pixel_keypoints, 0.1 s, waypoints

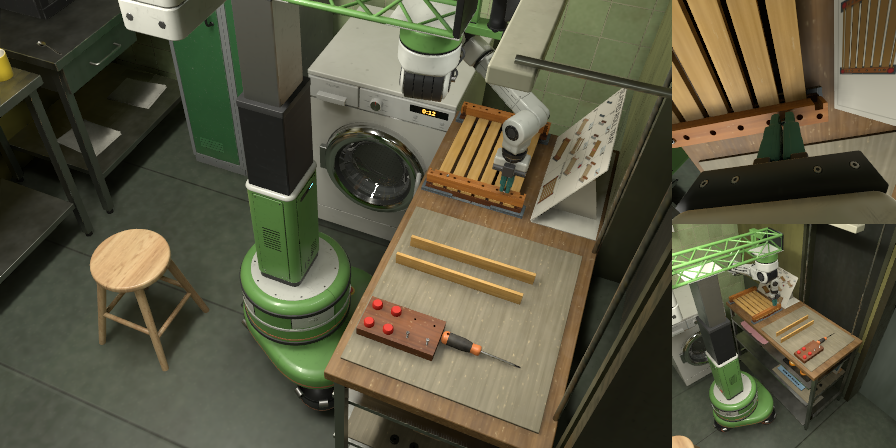R 505 -111 1959, 1 68 73, 91 29 -29, 7. Base. Camera 2311, -1 -68 -73

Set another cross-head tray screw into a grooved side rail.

R675399500665441501669447500 B500500500
